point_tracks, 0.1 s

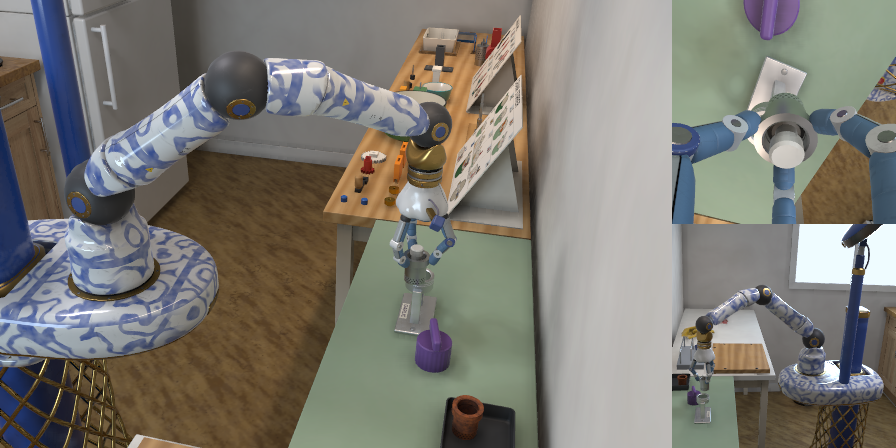R 149 56 1204, -2 87 49, -93 -19 30, 42, tips 0 -28 146, 26 15 146, -24 14 146. Camera 808, 2 -87 -49
0: (421.8, 195.0, 1.145)
1: (433.0, 257.0, 1.195)
2: (400.2, 250.2, 1.213)
3: (0.000, -0.028, 0.146)
4: (0.026, 0.015, 0.146)
5: (-0.024, 0.014, 0.146)

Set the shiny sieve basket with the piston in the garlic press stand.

0: (427.3, 186.0, 1.170)
1: (434.7, 245.9, 1.223)
2: (409.8, 241.7, 1.235)
3: (0.000, -0.013, 0.140)
4: (0.006, 0.003, 0.138)
5: (-0.004, 0.003, 0.137)
